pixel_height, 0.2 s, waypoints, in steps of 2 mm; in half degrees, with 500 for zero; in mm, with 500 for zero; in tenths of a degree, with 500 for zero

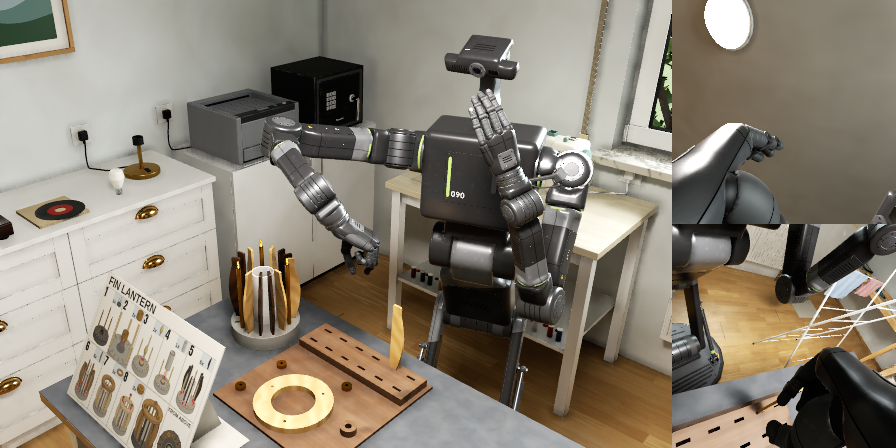R 55 783 1359, -2 100 0, 100 2 -1, 8, tips 15 31 124, 15 63 125, 7 43 74, -10 40 66, -21 39 59. L 327 431 1432, -34 -53 78, 21 76 61, 96, tips 15 12 123, 21 -106 124, 4 -106 125, -13 -107 122, -28 -104 102. Base. Camera 1885, 0 44 90, 100 0 0

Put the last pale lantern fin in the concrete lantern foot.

R380279546499451501501t500501500i499500500m500500500r500500499l500500500 L486110727 B500500500
